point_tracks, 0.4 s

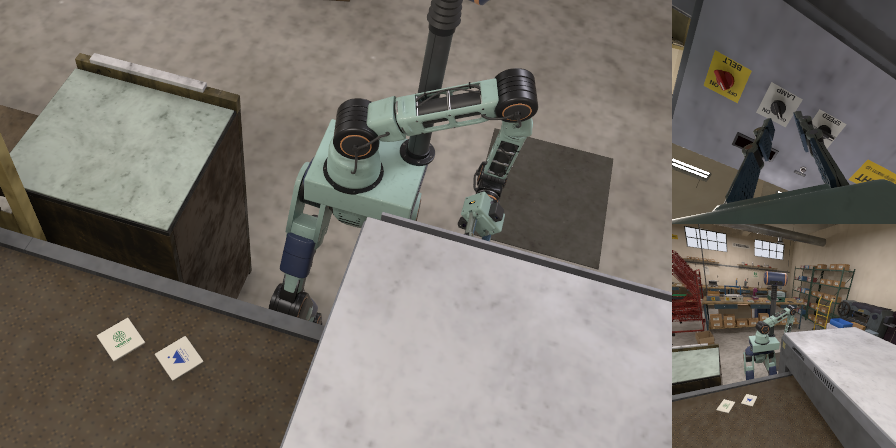R 318 92 1835, -30 75 -58, 65 61 46, 37. Camera 1589, 5 -59 -80
0: (479.7, 223.4, 1.905)
1: (463.1, 254.7, 1.822)
2: (476.8, 269.0, 1.848)

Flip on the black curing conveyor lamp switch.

0: (475.8, 227.5, 1.895)
1: (459.5, 259.9, 1.813)
2: (472.2, 272.9, 1.837)
